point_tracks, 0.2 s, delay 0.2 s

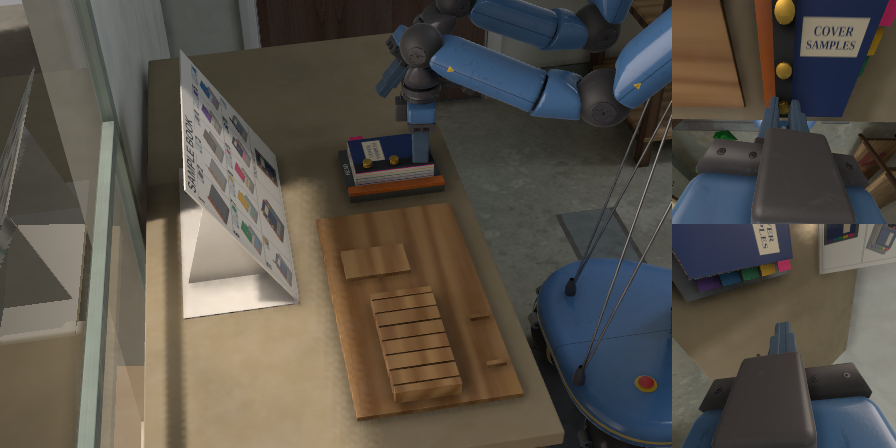R 93 -267 1869, -59 70 40, -79 -40 -47, 0. L 156 -134 1759, 5 76 64, 3 -64 76, 17. Base. Camera 1109, -5 -77 -64
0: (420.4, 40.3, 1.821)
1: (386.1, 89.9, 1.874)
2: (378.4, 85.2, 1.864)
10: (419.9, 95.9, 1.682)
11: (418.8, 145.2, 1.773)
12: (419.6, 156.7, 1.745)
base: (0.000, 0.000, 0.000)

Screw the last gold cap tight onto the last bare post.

0: (420.2, 40.3, 1.822)
1: (385.9, 90.0, 1.874)
2: (378.2, 85.3, 1.864)
10: (420.5, 99.0, 1.686)
11: (424.3, 151.9, 1.767)
12: (415.7, 155.8, 1.759)
